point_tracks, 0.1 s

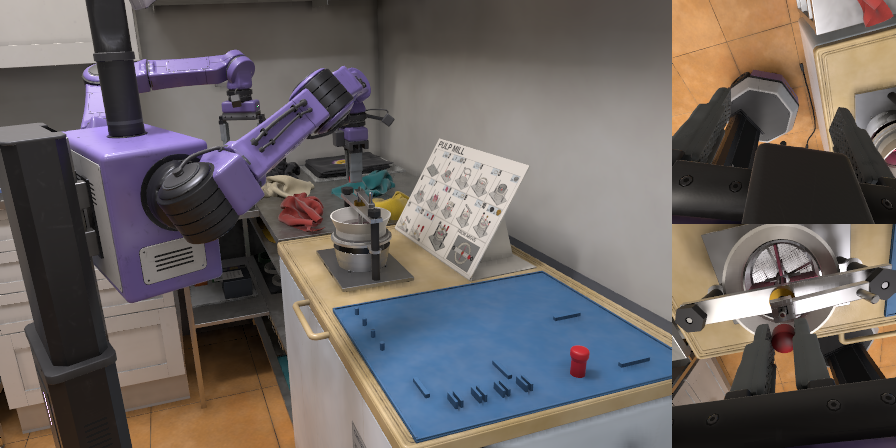R 44 -117 1350, 5 95 32, 27 29 -92, 21. L -255 -220 1547, 4 95 32, 99 0 -15, 94. Base. Camera 567, -5 -95 -32
0: (351.3, 125.9, 1.312)
1: (350.7, 173.4, 1.369)
2: (355.7, 177.0, 1.331)
10: (239.5, 100.7, 1.508)
11: (263.5, 144.1, 1.538)
12: (224.2, 144.8, 1.555)
base: (0.000, 0.000, 0.000)

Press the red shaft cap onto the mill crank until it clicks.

0: (351.5, 126.0, 1.311)
1: (352.3, 174.5, 1.358)
2: (354.7, 176.2, 1.340)
10: (239.5, 100.7, 1.508)
11: (263.5, 144.1, 1.538)
12: (224.2, 144.7, 1.555)
